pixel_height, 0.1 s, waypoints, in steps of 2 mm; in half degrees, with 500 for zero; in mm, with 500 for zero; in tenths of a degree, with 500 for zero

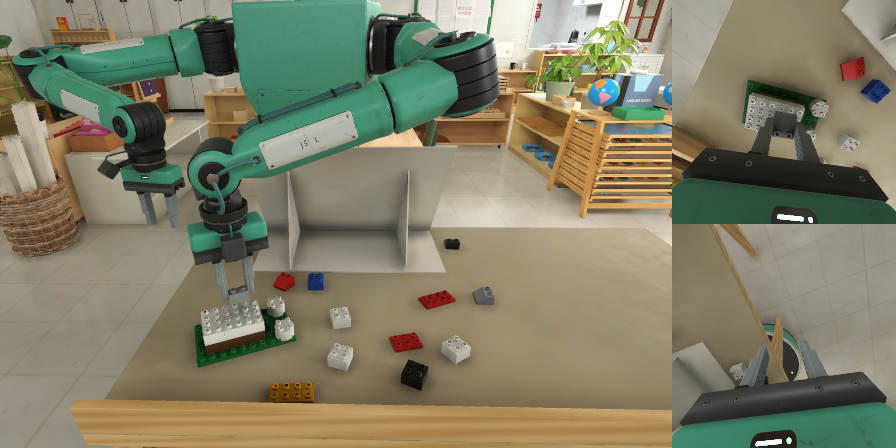R -378 364 752, 0 100 1, -98 0 22, 46. L -169 380 524, 0 100 0, 90 0 43, 30. Base. Camera 1211, -1 45 89, 100 1 0

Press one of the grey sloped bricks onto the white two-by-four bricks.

R162219424500500500500 L226292412499509501487 B500500500
